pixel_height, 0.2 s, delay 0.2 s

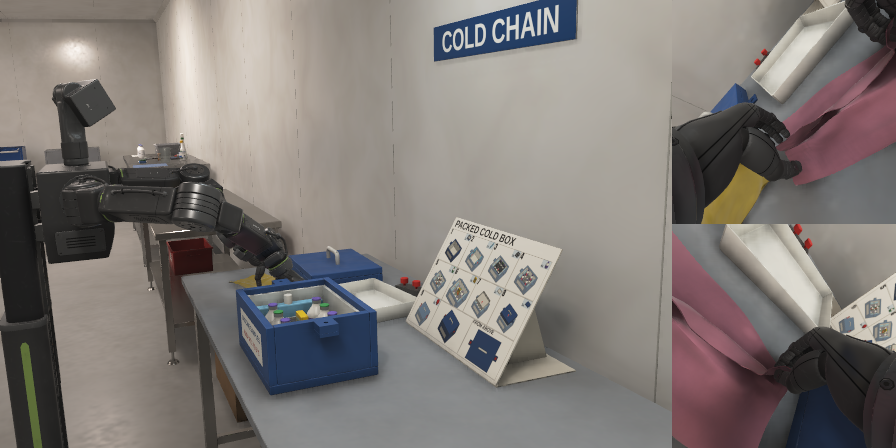R -121 529 1590, -9 98 -20, 96 14 26, 0, tips 13 37 102, 17 47 105, 3 47 105, -10 43 102, -23 45 92. L -210 517 1769, 0 100 0, -97 0 -26, 35, tips 12 -16 104, 18 -63 105, 3 -63 105, -11 -64 102, -24 -66 92. Base. Camera 563, -1 18 98, 100 4 0

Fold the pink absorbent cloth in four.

R297312034500500500501t500504498i500497499m500500499r500500500l500500500 L267284062500500500501t500501500i500499500m500500500r500500500l500500500 B500500500
